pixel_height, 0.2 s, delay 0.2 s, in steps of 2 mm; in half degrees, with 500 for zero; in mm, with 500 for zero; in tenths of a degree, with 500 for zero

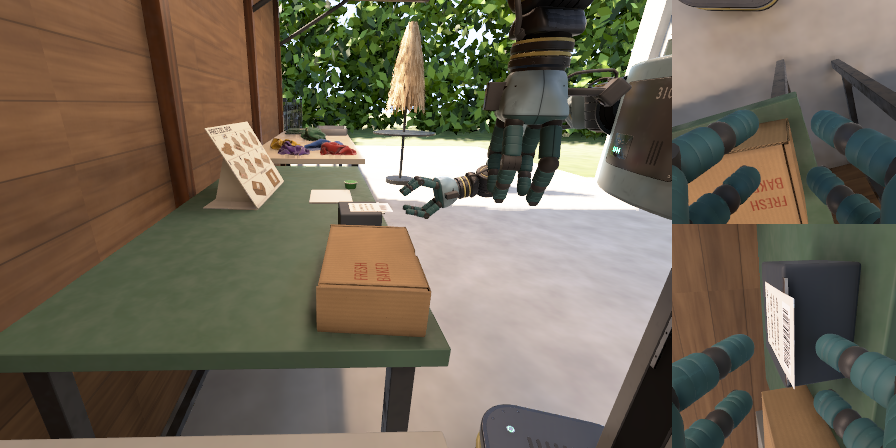R 200 247 854, -97 25 -2, 25 97 -1, 33, tips 19 -24 131, 19 25 131, -19 26 131, -19 -27 131. L 225 97 397, 0 100 -1, -27 -1 -96, 28, tips 19 22 131, 19 -22 131, -19 -22 131, -19 22 131. Base. Camera 1122, 0 35 94, 100 -1 0

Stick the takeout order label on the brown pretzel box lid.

R407206429501497508484t500505499i500491498m500491498r500510498 L512187513500500500501t500500500i500500500m500500500r500500500 B500500500
